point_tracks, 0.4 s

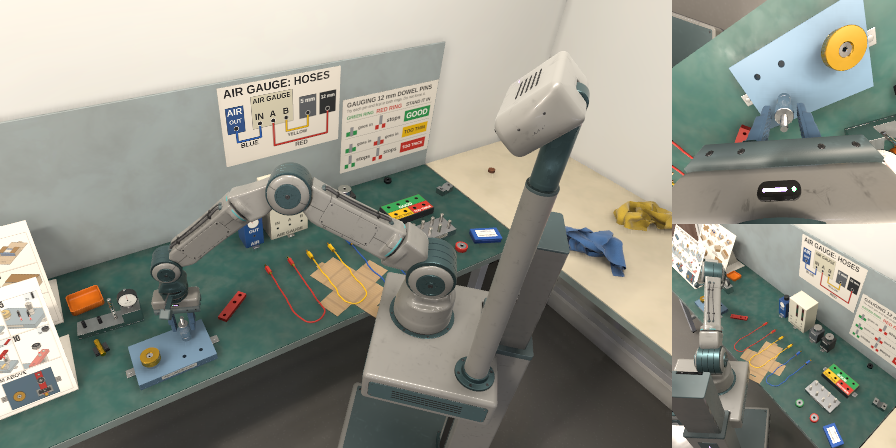R -403 268 1286, -2 78 63, -99 7 -12, 36. Base. Camera 1908, 3 -77 -63
0: (174.3, 293.3, 1.210)
1: (193.6, 323.4, 1.289)
2: (171.7, 325.4, 1.282)
base: (0.000, 0.000, 0.000)

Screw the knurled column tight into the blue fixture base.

0: (174.4, 293.5, 1.210)
1: (192.6, 319.8, 1.299)
2: (172.3, 329.5, 1.272)
